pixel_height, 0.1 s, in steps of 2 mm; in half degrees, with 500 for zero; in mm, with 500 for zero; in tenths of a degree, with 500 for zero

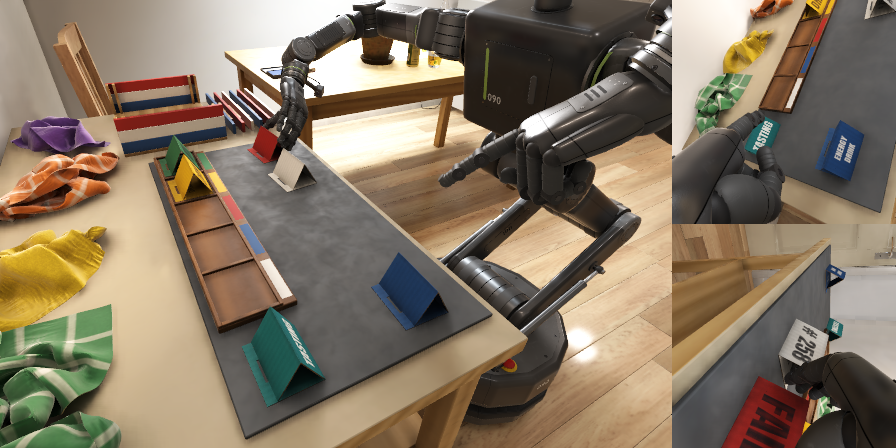R -136 378 891, -59 70 -41, 58 1 -82, 96, tips 15 -12 123, 21 106 124, 4 106 125, -12 107 122, -27 101 104. L 215 214 332, 9 100 -2, 98 -9 -20, 0, tips 26 -83 87, 27 -144 97, 5 -40 64, -10 -38 58, -21 -38 54. Base. Camera 1162, 1 58 81, 100 -2 0

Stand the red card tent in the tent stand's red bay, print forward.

R273139388500500500500t500500500i500500500m500500500r500500500l499503498 L542208474t500500500i500500500m500500500r500501501l500500500 B500500500
